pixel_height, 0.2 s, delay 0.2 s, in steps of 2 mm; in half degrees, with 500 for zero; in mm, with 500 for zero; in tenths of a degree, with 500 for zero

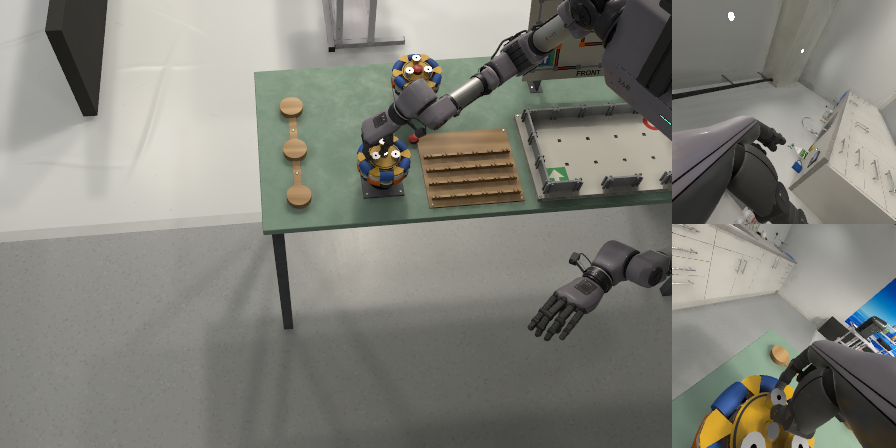R 128 1604 1182, 0 100 -1, -97 0 -22, 7, tips 15 31 124, 22 62 125, 5 45 63, -12 43 56, -28 41 51. L 478 1461 610, -44 65 -62, 64 71 29, 96, tips 15 12 123, 26 -105 124, 5 -106 125, -16 -106 122, -40 -102 103. Base. Camera 2556, 1 86 51, 100 -1 0

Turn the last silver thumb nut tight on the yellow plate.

R374153476500512500493t512533485i498468483m500500500r500500500l500500500 L547327548 B500500500
